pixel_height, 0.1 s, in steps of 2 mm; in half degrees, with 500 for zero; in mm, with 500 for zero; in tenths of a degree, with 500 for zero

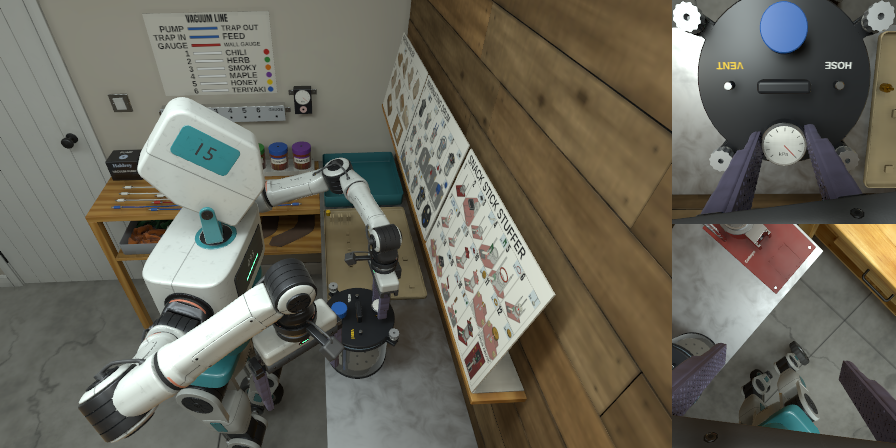R -67 702 378, 0 100 0, -81 0 -58, 128. L 114 924 712, 0 100 0, -18 0 98, 47. Base. Camera 1997, 0 66 75, 100 1 0

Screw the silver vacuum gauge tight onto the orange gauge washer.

R301378647 L378305536500554500494 B500500500
